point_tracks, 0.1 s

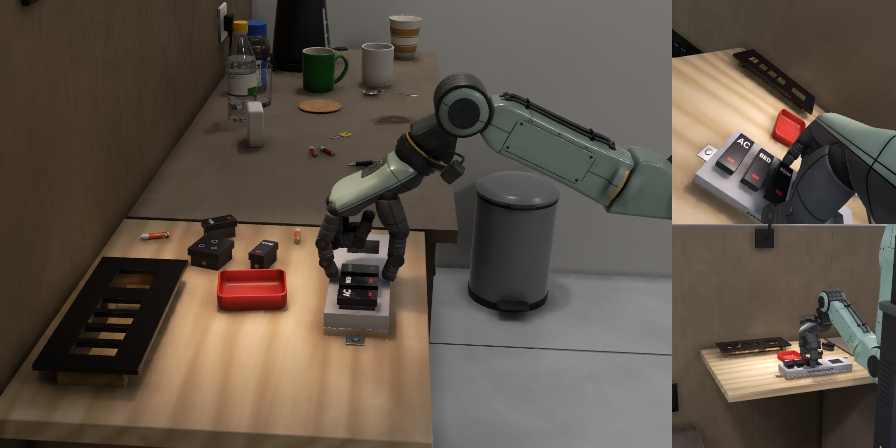R 33 59 1281, -2 92 40, -100 -5 6, 38, tips 20 17 149, 19 95 150, 8 52 87, -13 49 78. Base. Camera 625, 2 -91 -40
0: (361.9, 184.5, 1.234)
1: (380.1, 267.3, 1.280)
2: (338.0, 265.1, 1.283)
3: (0.020, 0.017, 0.149)
4: (0.019, 0.095, 0.150)
5: (0.008, 0.052, 0.087)
6: (-0.013, 0.049, 0.078)
base: (0.000, 0.000, 0.000)

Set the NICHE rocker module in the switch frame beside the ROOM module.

0: (362.1, 176.0, 1.229)
1: (381.1, 259.5, 1.275)
2: (337.4, 257.2, 1.278)
3: (0.020, 0.015, 0.149)
4: (0.019, 0.097, 0.150)
5: (0.008, 0.052, 0.089)
6: (-0.013, 0.049, 0.079)
